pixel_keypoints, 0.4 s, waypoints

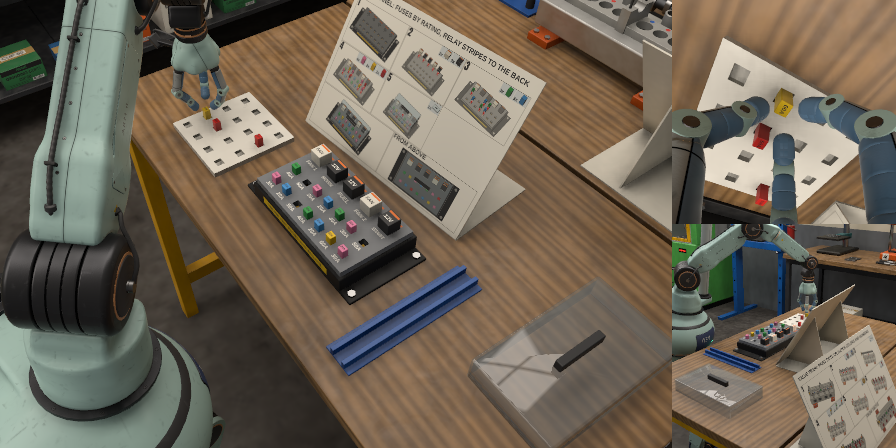R -266 -251 1286, 0 65 76, 82 -43 38, 26, tips 0 -21 147, 18 11 146, -18 10 146. Base. Camera 861, 0 -66 -76

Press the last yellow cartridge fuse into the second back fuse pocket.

R358240501360321502378310500i499499500m501500500 B499500500
